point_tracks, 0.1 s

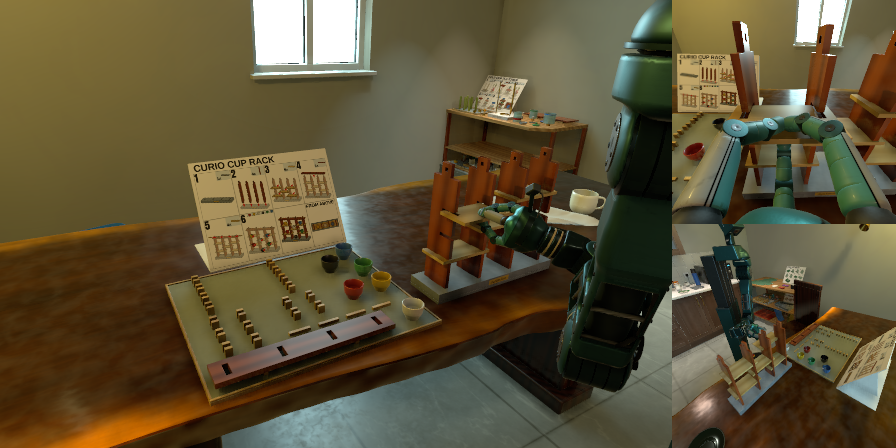R 337 -23 1025, -45 -32 83, 78 31 54, 2, tips 0 -6 148, 6 3 148, -13 8 151. Base. Camera 605, 2 -92 -39
0: (526.1, 230.9, 0.925)
1: (480.8, 211.4, 1.019)
2: (486.7, 214.5, 1.031)
3: (0.000, -0.006, 0.148)
4: (0.006, 0.003, 0.148)
5: (-0.013, 0.008, 0.151)
base: (0.000, 0.000, 0.000)

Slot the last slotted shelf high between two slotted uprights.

0: (523.8, 229.9, 0.929)
1: (475.6, 208.8, 1.017)
2: (488.1, 215.4, 1.042)
3: (0.000, 0.014, 0.134)
4: (-0.022, -0.012, 0.123)
5: (0.022, -0.012, 0.122)
